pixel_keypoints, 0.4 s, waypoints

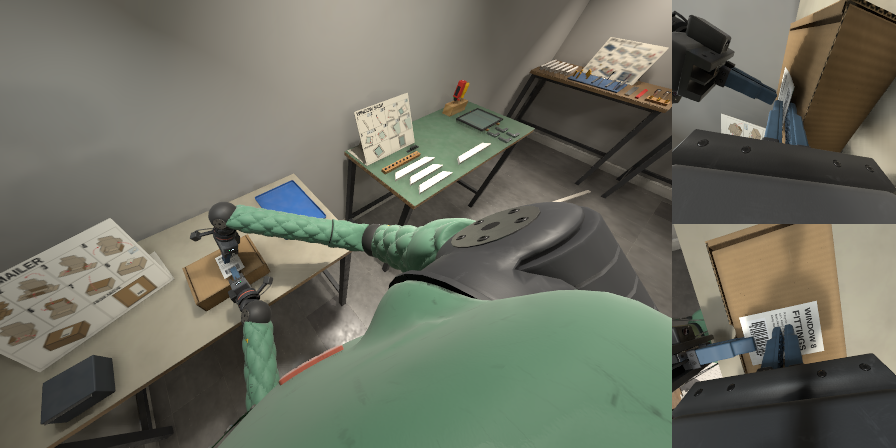R -406 129 828, -27 75 61, -61 -62 49, 4. L -368 174 815, -60 -51 62, 10 72 69, 6. Base. Camera 845, 0 -62 -79

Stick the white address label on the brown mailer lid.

R390520513393558510390548516 L410604495400574500396566490 B500500500
